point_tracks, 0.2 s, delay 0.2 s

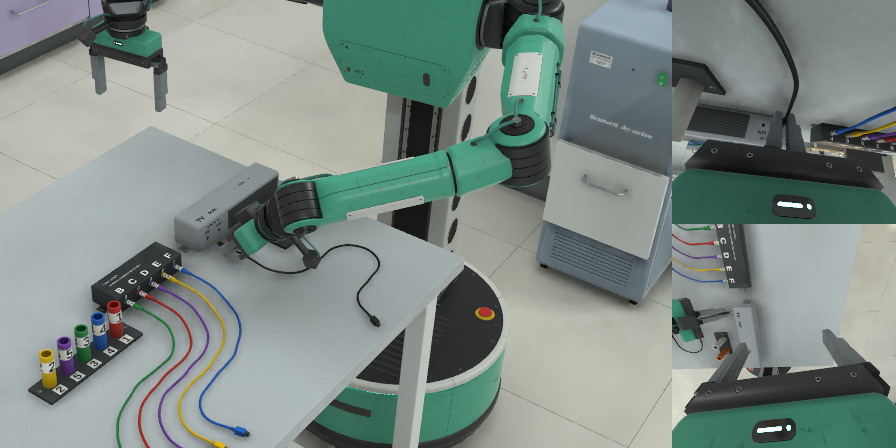R -351 -221 1913, -5 82 58, -90 -28 33, 110. L -186 41 1967, -61 33 72, -56 46 -69, 6. Camera 1196, 5 -82 -57
0: (125.1, 29.3, 1.844)
1: (161.7, 103.1, 1.892)
2: (97.7, 84.5, 1.934)
10: (268.0, 223.8, 1.880)
11: (224.4, 249.9, 1.957)
12: (233.7, 242.9, 1.976)

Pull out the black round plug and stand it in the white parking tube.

0: (125.2, 29.2, 1.844)
1: (161.8, 103.1, 1.891)
2: (97.7, 84.4, 1.934)
10: (266.6, 213.2, 1.872)
11: (226.4, 242.8, 1.951)
12: (233.7, 237.7, 1.965)
